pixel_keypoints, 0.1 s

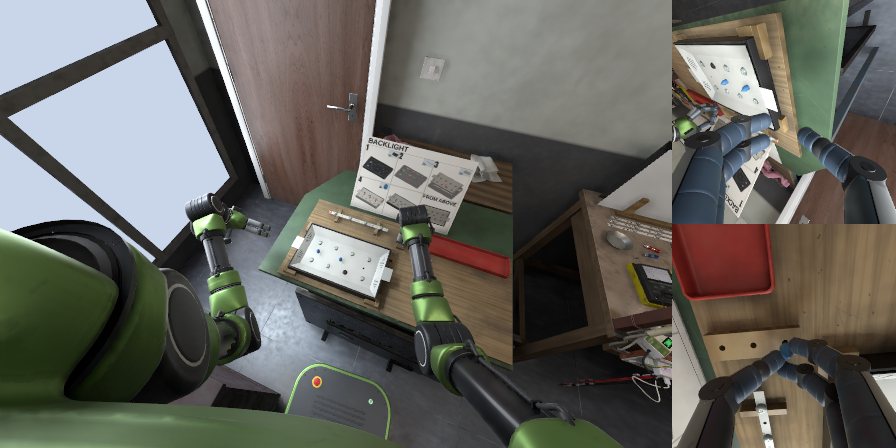R 251 59 954, 0 58 82, -37 76 -54, 0, tips 0 -8 144, 12 13 147, -12 -1 143. L -255 24 895, 69 33 65, -65 -13 75, 26, tips 0 22 145, 12 -21 147, -12 -21 147. Base. Camera 1710, 0 -58 -82

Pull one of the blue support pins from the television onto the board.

R572495506565519506564526506t500512495i500480490m500495497 L396491500424507504432510495t500500500i500500500m500500500 B500500500
